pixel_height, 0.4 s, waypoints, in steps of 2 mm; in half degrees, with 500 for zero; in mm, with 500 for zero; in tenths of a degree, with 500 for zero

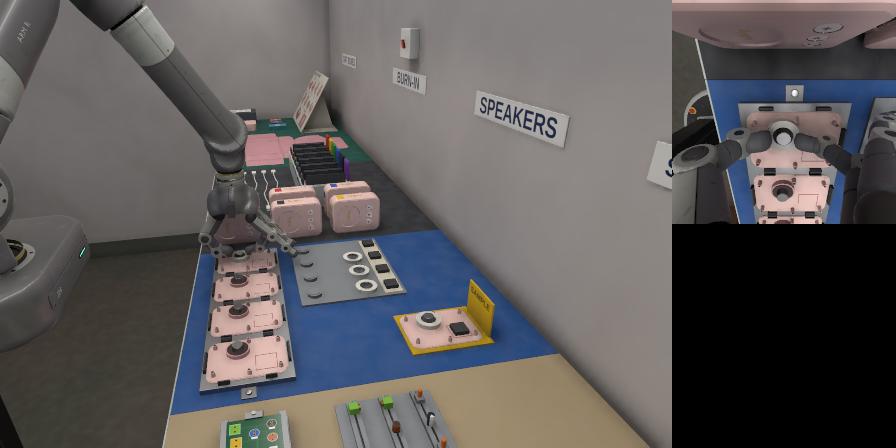R -234 484 910, 0 100 0, 99 0 14, 26, tips 0 -27 156, 30 119 162, 0 22 157, -30 123 159. Base. Camera 1307, -1 41 91, 100 2 0

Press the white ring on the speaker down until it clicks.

R240261402499500500501t500500502i500503496m500499502r500498502 B500500500
